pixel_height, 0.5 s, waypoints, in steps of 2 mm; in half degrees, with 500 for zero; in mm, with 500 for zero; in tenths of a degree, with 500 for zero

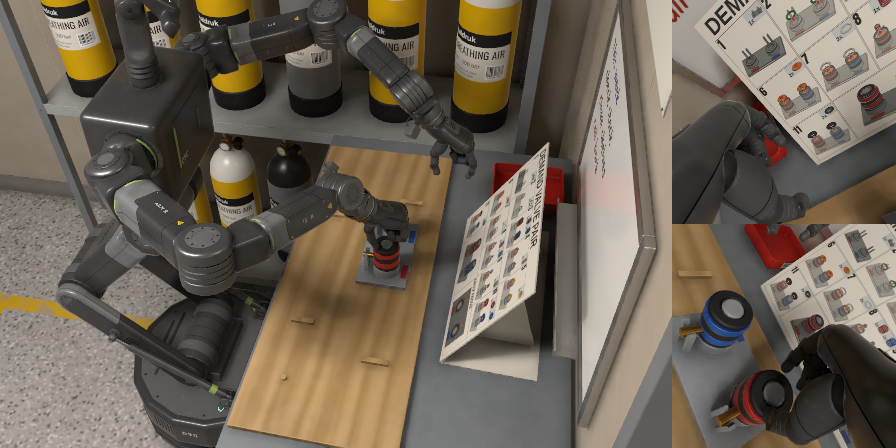R 53 1109 1062, 1 100 0, 93 -1 38, 25, tips 15 21 124, 15 80 126, 6 43 74, -10 40 66, -22 39 60. L 210 1065 1225, -1 100 1, -97 -2 23, 36, tips 15 -12 124, 15 -82 125, 6 -44 74, -10 -40 66, -21 -39 59. Base. Camera 2049, -4 70 71, 100 5 0

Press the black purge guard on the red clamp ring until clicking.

R380239495499500502511t500490500i500503500m500500500r500500500l500500500 L452171492500500500499t500500500i500500500m500500500r500500499l500500500 B500500500
